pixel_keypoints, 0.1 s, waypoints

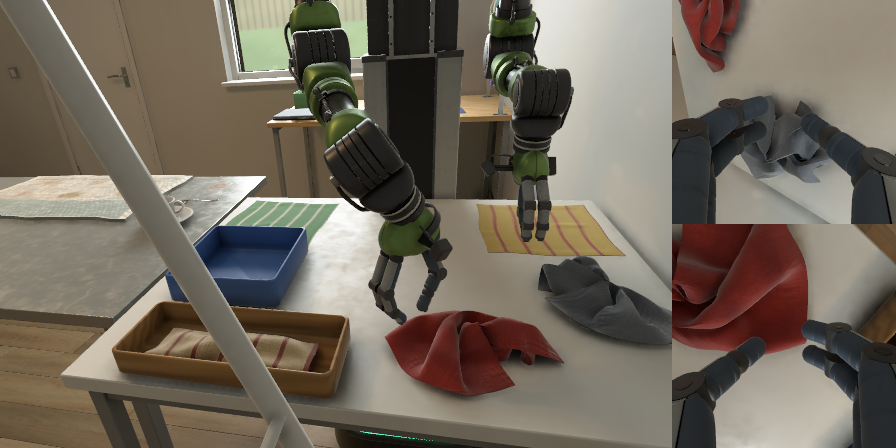R 107 120 615, 5 95 31, -89 18 -42, 29, tips 0 -24 145, 12 22 147, -12 22 147. L 341 14 742, -4 100 -8, 20 8 98, 26, tips 0 22 145, 12 -21 146, -12 -21 147. Base. Camera 451, -7 -90 -42

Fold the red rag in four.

R575514505590621506559634507t500500500i500500500m500501500 L691410500687511503695509496t500500500i500500500m500500500 B499500500
